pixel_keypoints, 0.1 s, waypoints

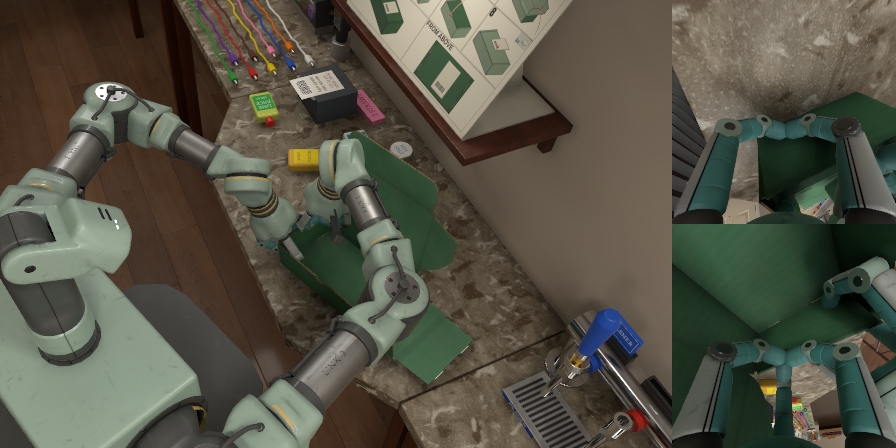R -35 -5 1306, -19 42 89, -92 -39 -2, 0, tips 0 -6 128, 5 6 127, -8 4 128. L -94 50 1322, 28 56 78, 48 -78 40, 7, tips 0 8 131, 4 -2 131, -20 -9 130. Base. Camera 1075, 7 -63 -77

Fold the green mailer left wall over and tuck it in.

R492459511486504509477499509t500499503i503496503m501496503 L433486503456530501452542503t500497498i492505494m504500499 B500500500
